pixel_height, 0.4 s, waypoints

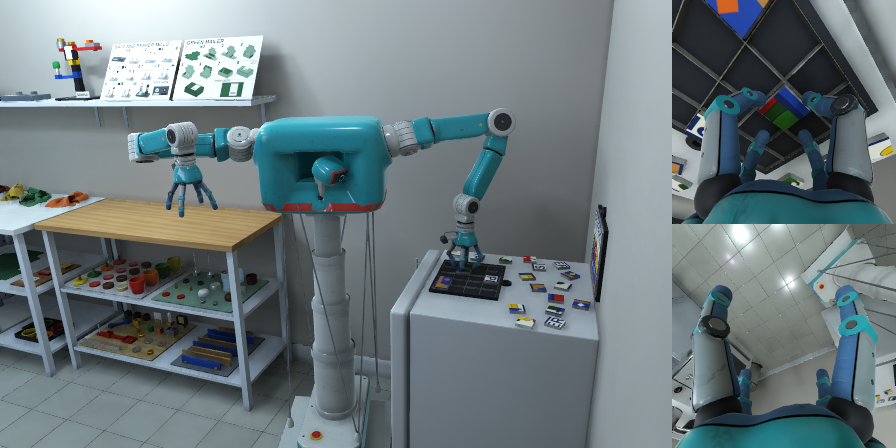R -450 422 1507, 0 100 0, 99 0 -14, 126, tips 0 -73 123, 72 0 123, 0 72 123, -72 0 123. L 416 721 1690, 0 100 -1, -93 0 37, 55, tips 0 34 123, 34 0 123, 0 -34 123, -34 0 123. Base. Camera 756, -1 31 95, 100 4 0

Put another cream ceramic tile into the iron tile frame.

R191205334i500500500r500500500 L513265041500467500501t500501500i500500500m500500500r499500500 B500500500
